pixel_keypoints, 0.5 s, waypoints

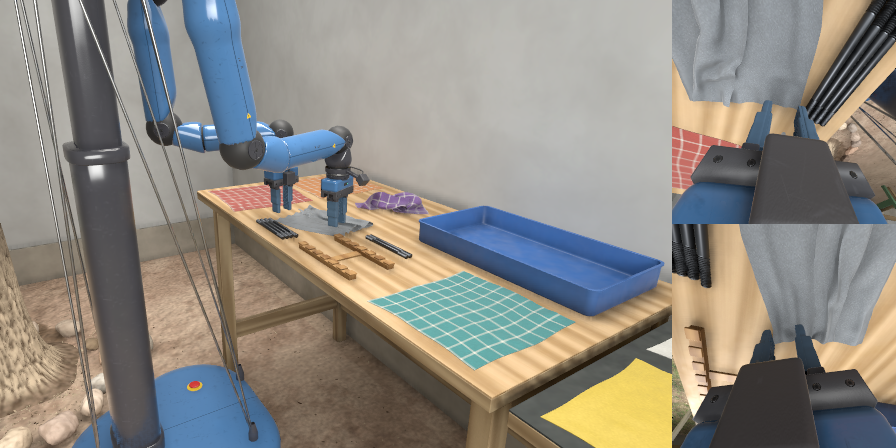R 3 -11 1374, -2 95 32, 52 -27 81, 31. L -164 -52 1490, -2 94 33, -69 23 -68, 33. Base. Camera 478, 1 -95 -32

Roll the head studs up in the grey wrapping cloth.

R500444507494510507504502507 L445429503439490503452483503 B500500500
